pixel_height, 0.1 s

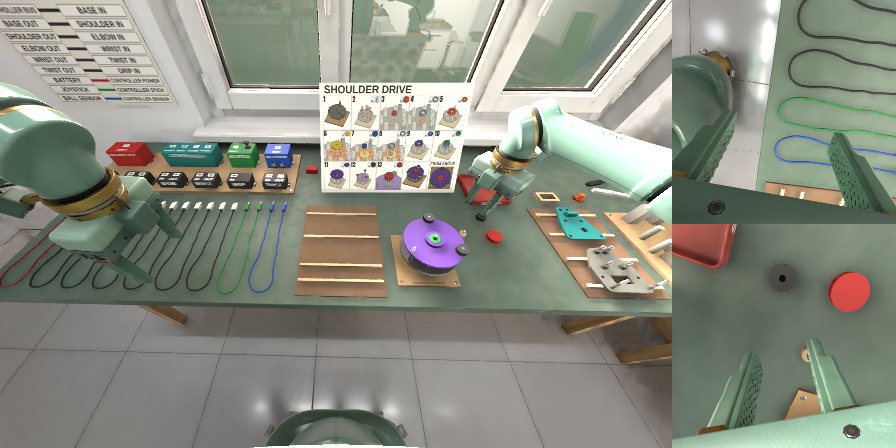R 365 418 401, -1 100 -2, 53 -1 -85, 38. L -298 324 198, 0 100 0, 9 0 100, 77. Base. Head 0 51. Camera 496, 0 78 63, 100 0 0

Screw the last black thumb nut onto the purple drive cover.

R485203065501460500500 L158252172 B500500500
